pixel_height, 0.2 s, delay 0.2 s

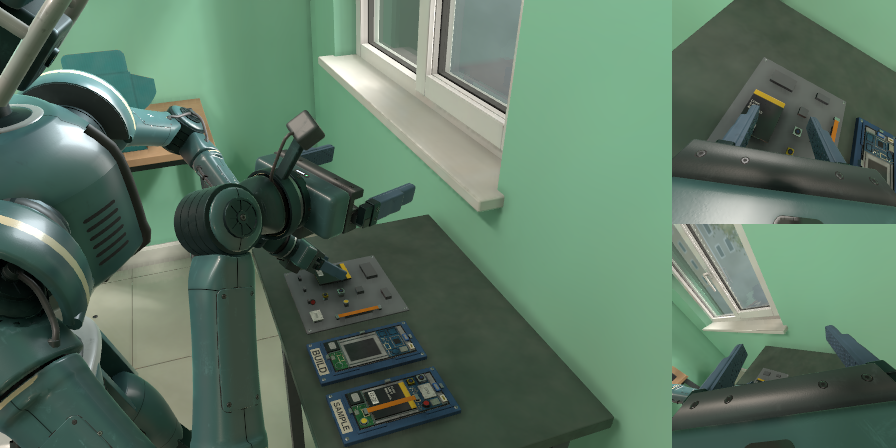R 23 287 575, 64 16 75, 74 12 -66, 110. L -30 700 962, 66 68 32, 51 -10 -85, 67. Base. Camera 757, -1 53 85, 100 3 0

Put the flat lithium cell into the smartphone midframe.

L329262041517524491500
